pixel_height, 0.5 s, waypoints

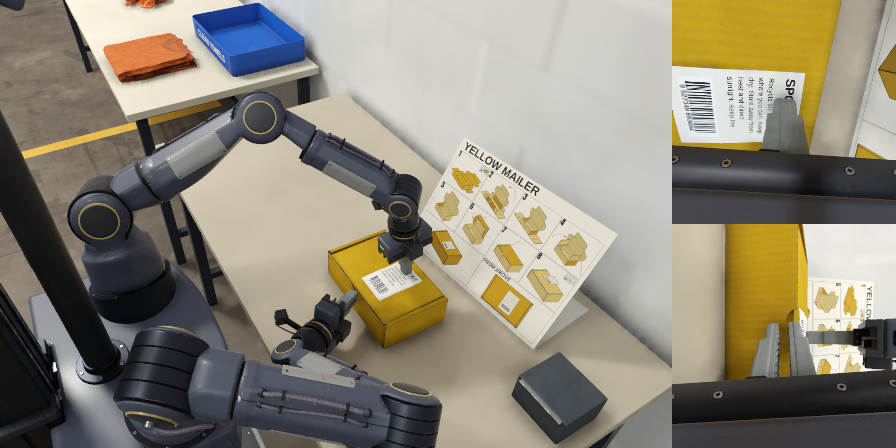R 31 902 756, 51 17 84, 9 -99 14, 8. L 157 879 825, 12 99 6, 87 -13 48, 0. Base. Camera 972, 0 67 74, 100 0 0

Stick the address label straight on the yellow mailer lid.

R351297071499500500501 L394273087500500499500 B500500500
